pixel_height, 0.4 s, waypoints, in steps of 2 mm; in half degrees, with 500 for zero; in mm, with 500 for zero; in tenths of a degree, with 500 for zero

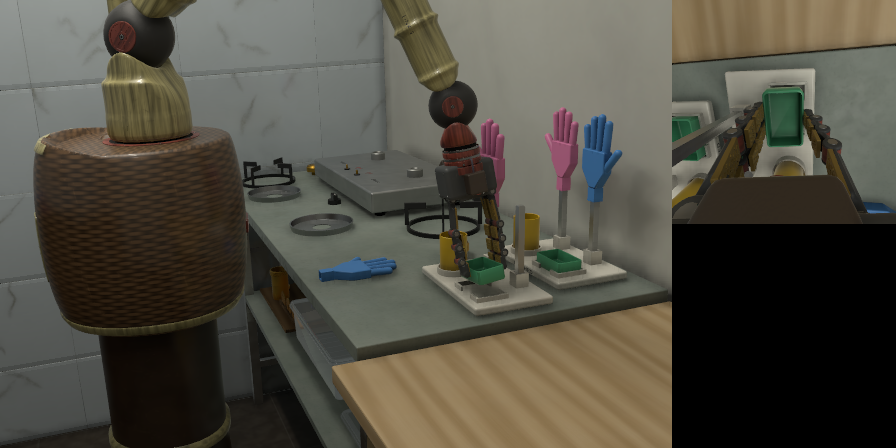R 232 425 1218, 15 99 -8, -95 13 -28, 50. Base. Camera 1322, -1 27 96, 100 5 0

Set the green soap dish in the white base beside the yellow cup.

R478261447500500500497 B500499500
